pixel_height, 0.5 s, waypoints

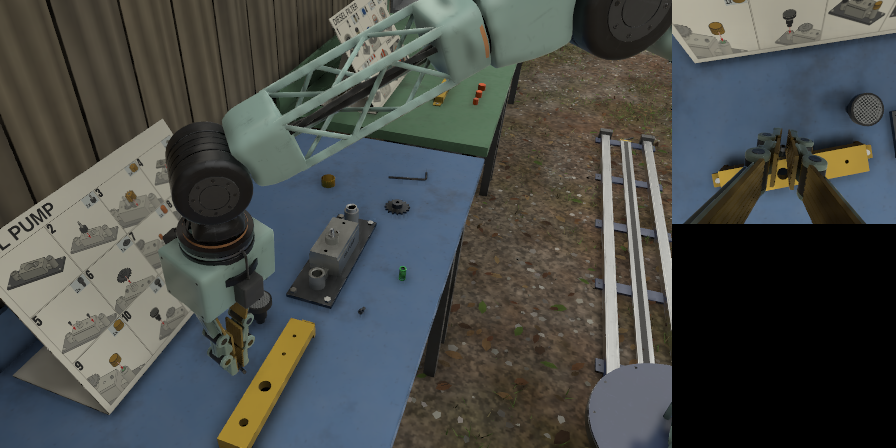R -160 637 523, -6 99 8, 63 -3 78, 8. Camera 700, 0 60 80, 100 1 0

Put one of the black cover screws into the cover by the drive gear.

R278287100553524538492
